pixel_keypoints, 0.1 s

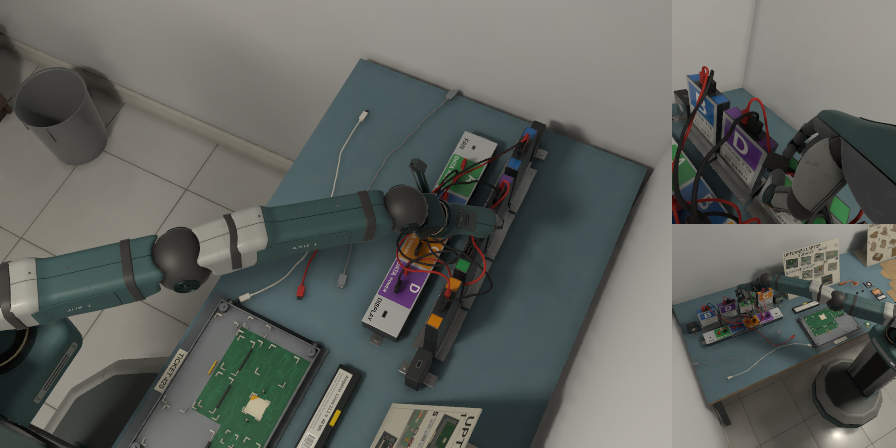R 250 -1 1409, 14 11 98, 98 14 -15, 10, tips 19 29 107, 18 63 108, 6 45 63. Base. Camera 1431, -7 -44 -89

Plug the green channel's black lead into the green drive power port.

R637487500629496500639499501t499504498i501494497m500500500 B500500500
